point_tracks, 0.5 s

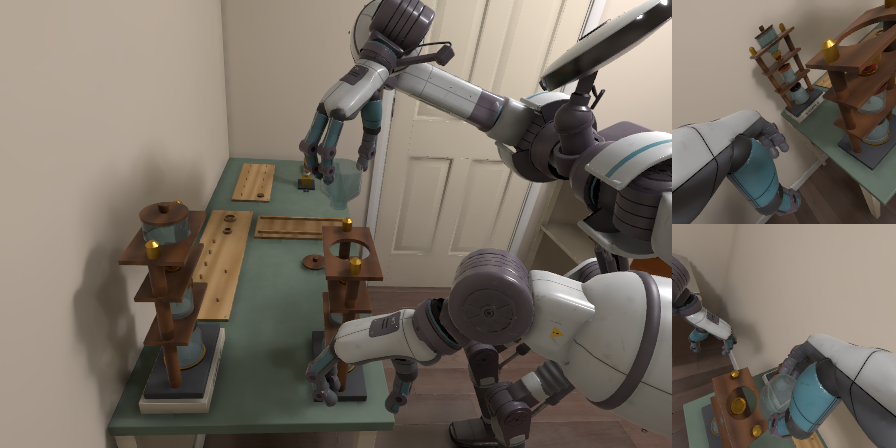R 14 -99 686, -8 87 49, -76 26 -59, 65, tips 21 16 153, 33 101 155, 9 102 154. L 37 240 570, -8 87 48, 98 16 -12, 66, tips 21 -15 154, 34 -101 155, 9 -101 154. Base. Camera 679, 8 -87 -49
0: (350.2, 92.3, 0.627)
1: (361.5, 160.5, 0.711)
2: (323.9, 169.5, 0.661)
3: (0.021, 0.016, 0.153)
4: (0.033, 0.101, 0.155)
5: (0.009, 0.102, 0.154)
10: (372.0, 329.6, 0.513)
11: (391.7, 399.6, 0.565)
12: (331.7, 386.9, 0.575)
13: (0.021, -0.015, 0.154)
14: (0.034, -0.101, 0.155)
15: (0.009, -0.101, 0.154)
base: (0.000, 0.000, 0.000)

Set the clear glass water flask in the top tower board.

0: (364.7, 129.1, 0.615)
1: (371.3, 194.9, 0.695)
2: (340.6, 204.8, 0.653)
3: (0.022, 0.028, 0.152)
4: (0.033, 0.094, 0.155)
5: (0.009, 0.095, 0.154)
10: (372.1, 329.3, 0.512)
11: (391.8, 399.5, 0.565)
12: (331.5, 386.6, 0.575)
